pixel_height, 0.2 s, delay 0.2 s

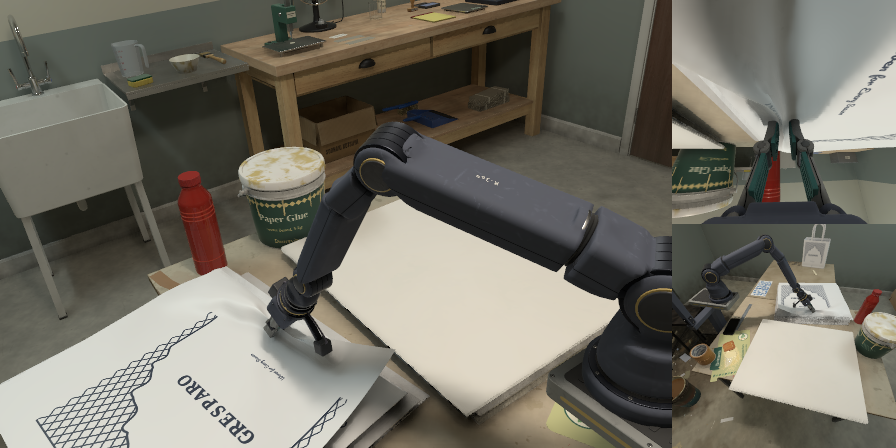R -186 701 834, -42 79 45, -73 0 -69, 13. Camera 755, -5 50 86, 100 10 0

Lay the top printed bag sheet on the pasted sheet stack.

R275327051499500500494
